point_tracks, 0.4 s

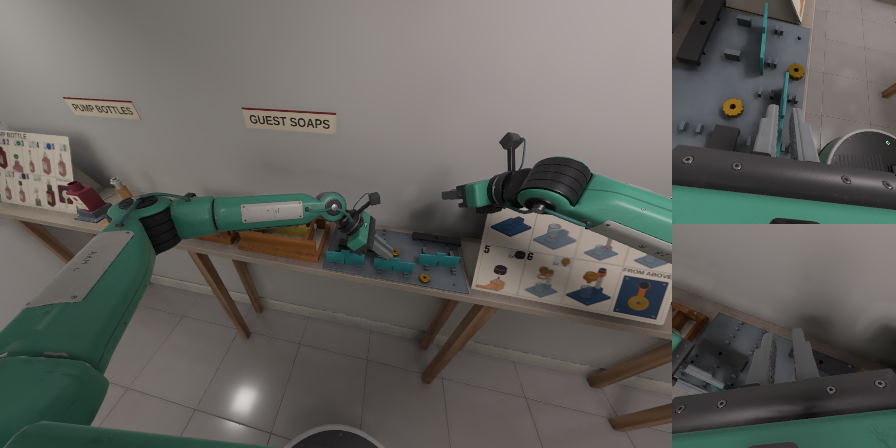R 289 -75 561, -29 -7 96, 94 -22 26, 18. L 141 77 614, 76 58 30, -19 64 -74, 13. Base. Camera 1350, 0 -76 -65
0: (497.1, 189.5, 0.446)
1: (444.2, 194.7, 0.556)
2: (456.3, 191.8, 0.566)
10: (354.4, 225.8, 0.579)
11: (386.3, 255.5, 0.602)
12: (386.6, 246.7, 0.627)
base: (0.000, 0.000, 0.000)

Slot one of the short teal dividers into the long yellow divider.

0: (497.1, 189.5, 0.446)
1: (444.1, 194.6, 0.556)
2: (456.2, 191.8, 0.566)
10: (355.2, 227.4, 0.581)
11: (386.9, 256.9, 0.604)
12: (387.1, 248.1, 0.629)
